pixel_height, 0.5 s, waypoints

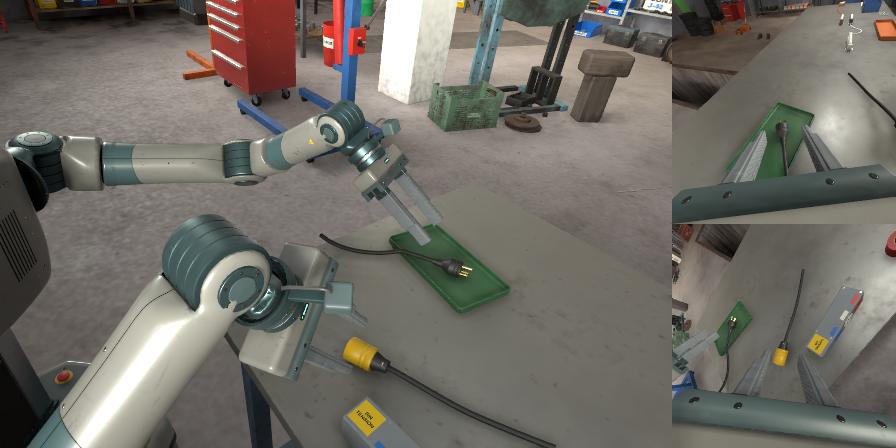R 34 454 376, 47 80 37, -31 55 -78, 50. L 200 496 693, 68 64 -35, -46 1 -89, 65. Camera 599, 2 58 81, 100 -4 0

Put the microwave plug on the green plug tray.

R347341145 L416211137500500501500
